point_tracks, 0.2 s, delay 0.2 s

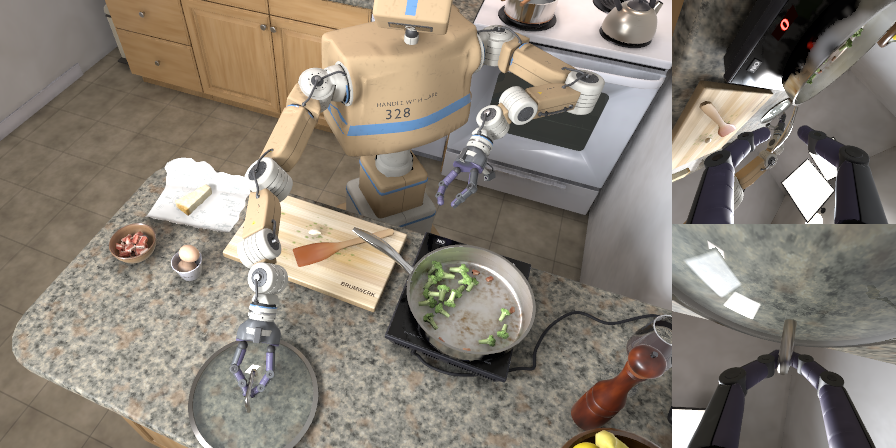R -181 349 1066, -15 98 -10, 99 15 3, 0, tips 0 -7 146, 0 6 147. L 276 -56 1241, -51 85 -15, 50 15 -86, 31, tips 0 24 146, 0 -24 146. Camera 2011, -1 -63 -77
0: (258.5, 331.2, 1.078)
1: (244.5, 387.8, 1.065)
2: (253.9, 389.2, 1.066)
3: (0.000, -0.007, 0.146)
4: (0.000, 0.006, 0.147)
10: (470.6, 159.5, 1.259)
11: (454.9, 201.3, 1.220)
12: (440.7, 199.1, 1.263)
13: (0.000, 0.024, 0.146)
14: (0.000, -0.024, 0.146)

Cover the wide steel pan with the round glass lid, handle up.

0: (257.0, 325.5, 1.058)
1: (242.7, 383.2, 1.045)
2: (252.4, 384.6, 1.045)
3: (0.000, 0.018, 0.131)
4: (0.000, -0.029, 0.123)
10: (470.7, 159.6, 1.259)
11: (455.0, 201.4, 1.220)
12: (440.8, 199.1, 1.263)
